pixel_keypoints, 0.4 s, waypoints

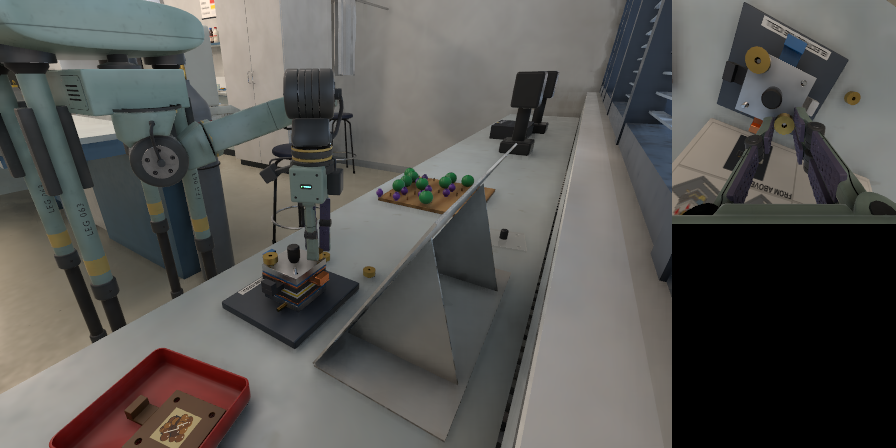R -36 37 576, 1 91 42, 18 -41 89, 24. Base. Camera 386, -1 -91 -42

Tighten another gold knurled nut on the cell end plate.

R476431499469533523487527478 B500500500
